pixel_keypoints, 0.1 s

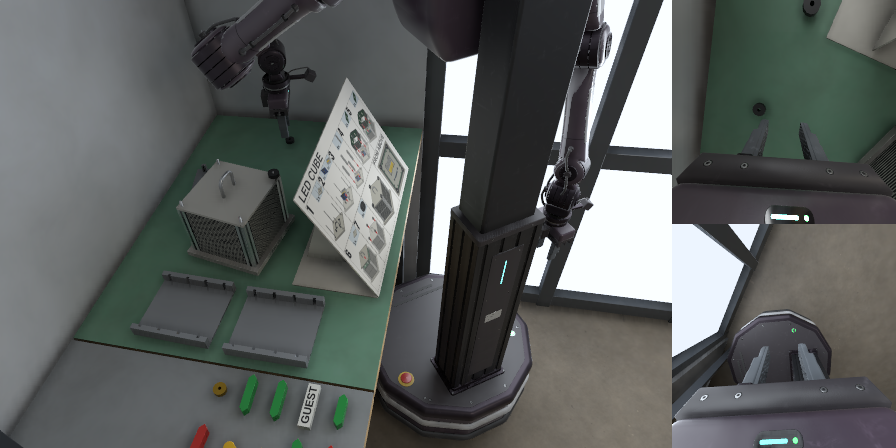R 581 71 1442, 8 69 72, 38 64 -67, 40. L -137 -260 1399, 8 69 72, 2 72 -70, 44. Base. Camera 1724, -8 -69 -72

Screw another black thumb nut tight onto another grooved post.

R716491500700526500714547500 L443295527453361526447343525 B500500500
